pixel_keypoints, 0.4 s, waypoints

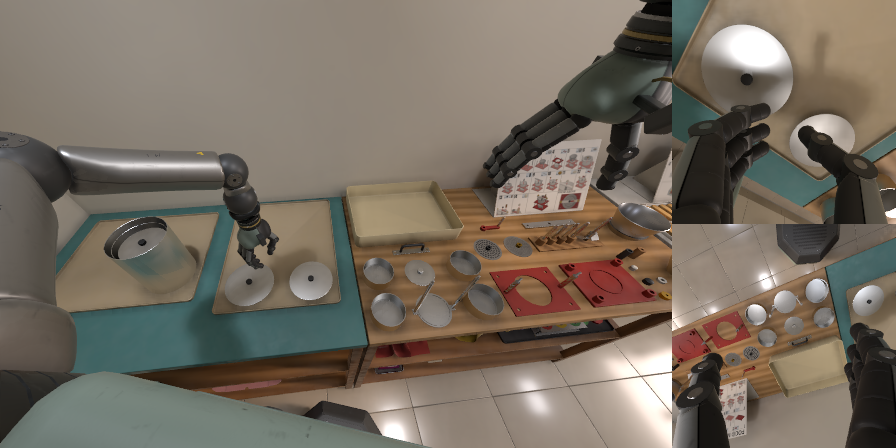R 311 -72 346, 0 68 74, -98 -13 13, 126, tips 0 -75 145, 23 74 147, 0 74 147, -23 74 147. L -227 97 743, 1 68 73, 73 -50 46, 29, tips 0 24 145, 23 -23 146, 0 -22 147, -23 -22 147. Base. Camera 756, 0 -67 -74

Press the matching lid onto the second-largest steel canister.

R786286501770433501660416500t500500500i500500500m500500500r500500500 L471533560479562549470572557t500500500i500500500m500500500r500500500 B500500500
